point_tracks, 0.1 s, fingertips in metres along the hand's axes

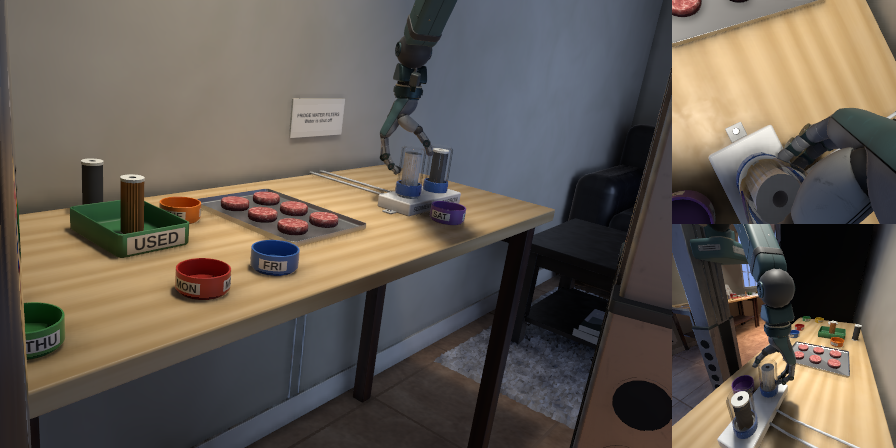R 171 -145 1354, 48 88 5, -81 42 42, 71, tips 15 4 125, 22 90 126, 4 89 125. Camera 361, 11 -95 -30
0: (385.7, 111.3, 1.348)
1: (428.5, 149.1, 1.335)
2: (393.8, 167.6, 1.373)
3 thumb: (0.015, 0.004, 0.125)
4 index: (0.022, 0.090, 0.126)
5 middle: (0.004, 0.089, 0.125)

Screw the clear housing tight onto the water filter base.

0: (393.5, 111.1, 1.377)
1: (422.4, 151.8, 1.327)
2: (399.6, 165.8, 1.382)
3 thumb: (0.017, 0.024, 0.124)
4 index: (0.021, 0.075, 0.125)
5 middle: (0.004, 0.082, 0.124)
